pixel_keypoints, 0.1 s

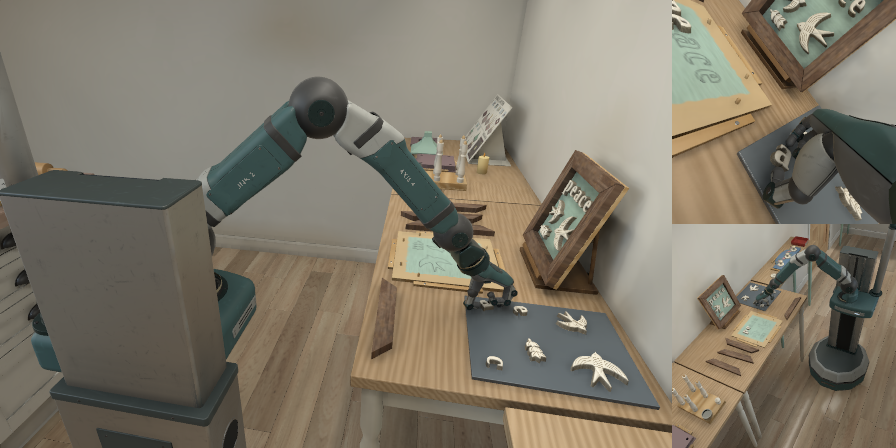R 340 191 938, 0 91 42, 99 -5 13, 23, tips 16 20 106, 16 74 107, 6 44 74. Base. Camera 1432, 1 -91 -42

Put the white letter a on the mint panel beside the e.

R658556500642627501658624500t501505500i501495500m500500500 B500500500
